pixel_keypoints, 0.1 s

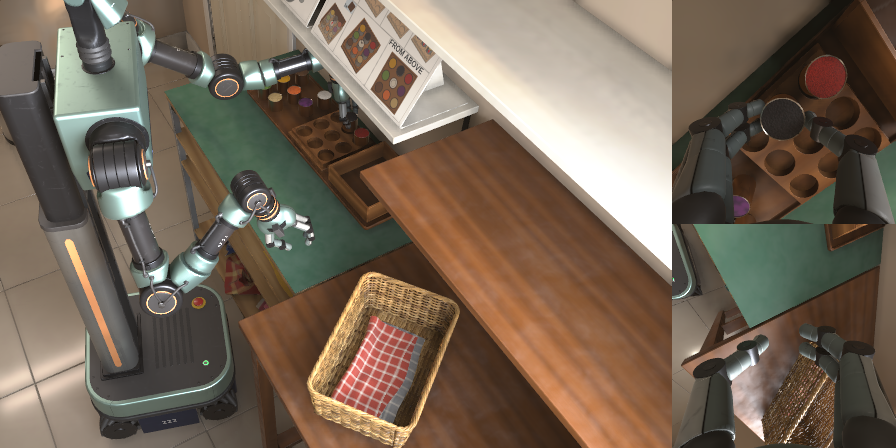R -94 41 1692, 38 47 80, 89 -41 -18, 33, tips 0 -26 145, 12 25 147, -12 25 146. L 41 -321 2140, 19 68 71, -21 74 -64, 38, tips 0 28 145, 12 -28 146, -12 -27 146. Base. Camera 1484, 3 -65 -76

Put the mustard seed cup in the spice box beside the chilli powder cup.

R438488500449532500471516500t500500500i500500500m500500500 L505294502511348504514335499t500487496i500511497m500511497 B500500500
